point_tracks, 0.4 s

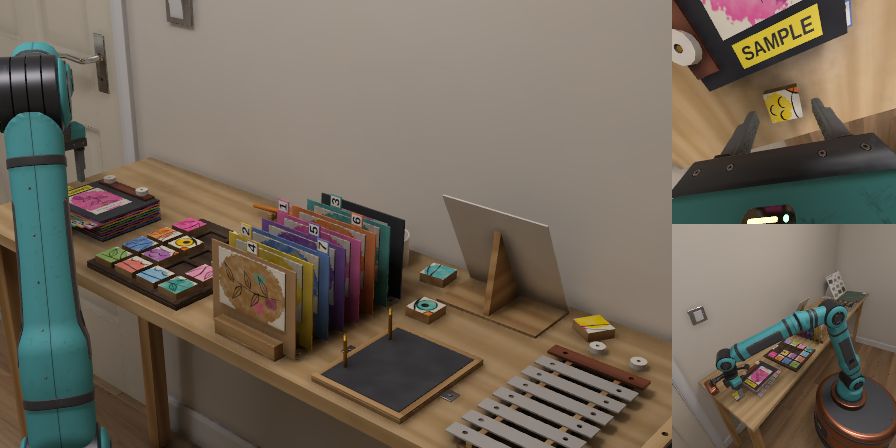R -599 -95 2135, 0 91 40, -76 26 -59, 74. Camera 817, 0 -92 -40
0: (55.7, 127.3, 2.086)
1: (81.7, 174.5, 2.163)
2: (42.0, 184.7, 2.107)

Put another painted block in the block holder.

0: (57.3, 135.6, 2.096)
1: (82.5, 182.4, 2.172)
2: (43.2, 192.6, 2.116)
